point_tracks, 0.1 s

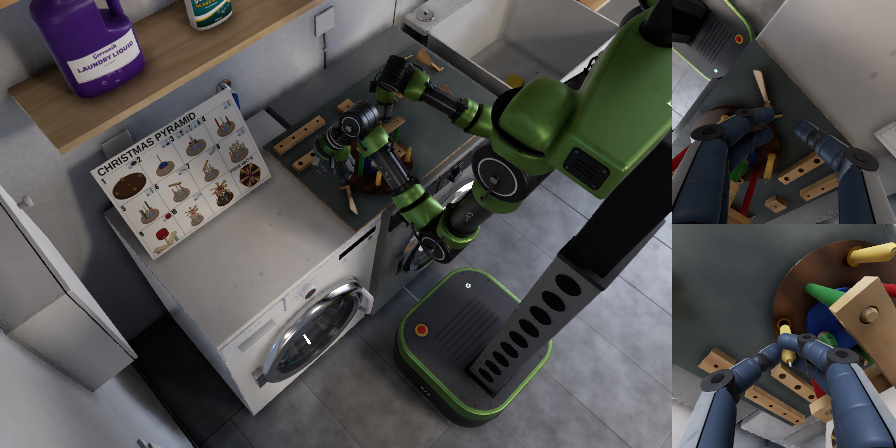R 131 -319 1613, -7 55 83, 7 83 -55, 0, tips 0 -9 145, 12 3 145, -12 11 147. L -3 -133 1467, 6 50 86, -99 -6 11, 20, tips 0 19 145, 12 -18 147, -12 -18 146. Base. Camera 2198, 1 -51 -86
0: (385.1, 84.9, 1.514)
1: (378.6, 113.3, 1.619)
2: (379.4, 118.1, 1.608)
3: (0.000, -0.009, 0.145)
4: (0.012, 0.003, 0.145)
5: (-0.012, 0.011, 0.147)
10: (330.8, 145.8, 1.364)
11: (326.6, 173.2, 1.469)
12: (341.4, 174.0, 1.465)
13: (0.000, 0.019, 0.145)
14: (0.012, -0.018, 0.147)
15: (-0.012, -0.018, 0.146)
base: (0.000, 0.000, 0.000)

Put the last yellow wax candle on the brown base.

0: (384.8, 86.8, 1.521)
1: (378.3, 115.0, 1.626)
2: (379.1, 119.8, 1.615)
3: (0.000, -0.002, 0.142)
4: (0.012, 0.000, 0.143)
5: (-0.012, 0.004, 0.144)
10: (330.7, 145.8, 1.364)
11: (326.5, 173.2, 1.469)
12: (341.3, 174.0, 1.465)
14: (0.012, -0.019, 0.147)
